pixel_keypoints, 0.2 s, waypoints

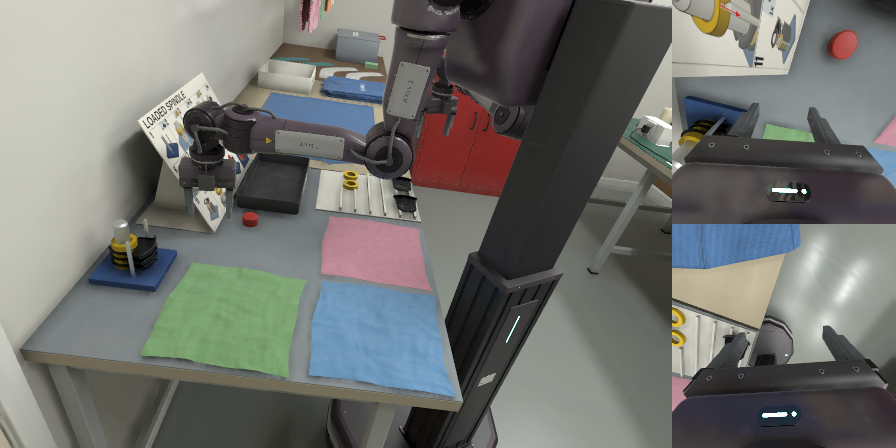R 317 -303 1371, -12 83 55, 90 -14 41, 110. L -280 -28 923, -12 83 55, 98 2 20, 70. Base. Camera 606, 12 -83 -55

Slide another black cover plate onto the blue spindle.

R603309500578364500609361500 L379404519401480512361473524 B500500500
